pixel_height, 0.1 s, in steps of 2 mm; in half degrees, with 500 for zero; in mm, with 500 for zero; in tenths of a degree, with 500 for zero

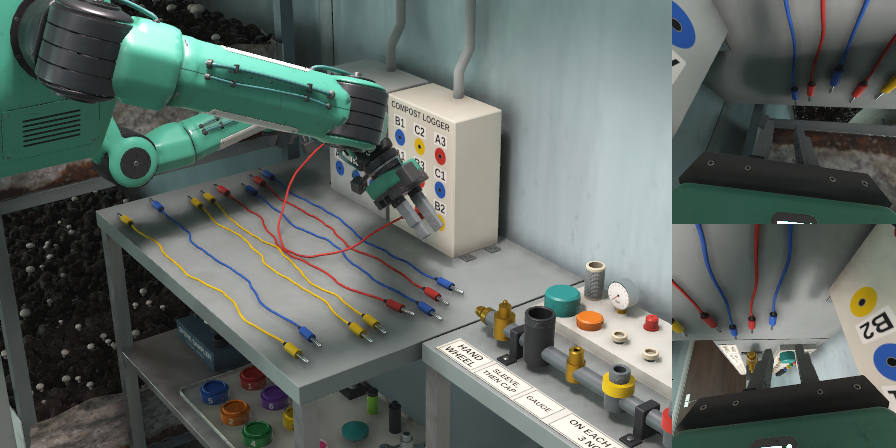R 138 840 1790, 56 71 -43, 59 1 80, 32. L -142 829 2228, -21 71 67, -96 -1 -30, 28. Base. Camera 1800, -1 42 91, 100 3 0

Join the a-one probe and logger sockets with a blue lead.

R432232478500514500500 L274140479500486500500
